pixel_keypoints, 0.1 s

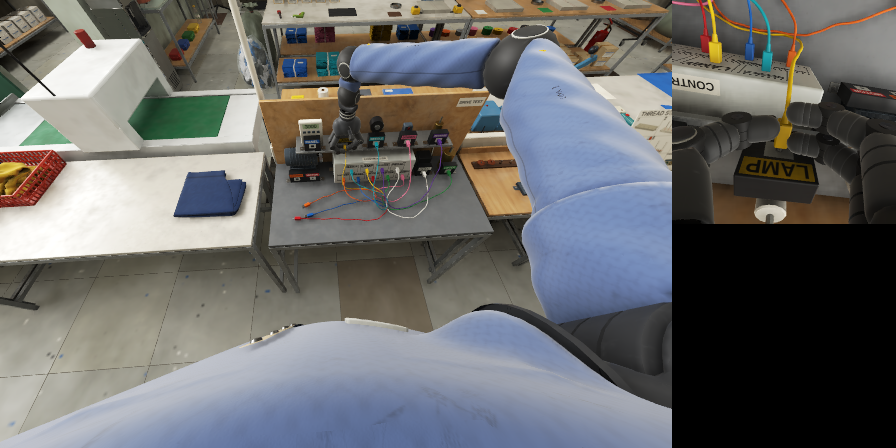R 41 -332 1003, -1 42 91, -99 15 -8, 5, tips 0 -15 158, 15 11 160, -15 14 160. Base. Camera 884, 0 -52 -85

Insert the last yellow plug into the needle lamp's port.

R509355502510387501506388502t500515491i500489494m500487493 B500500500
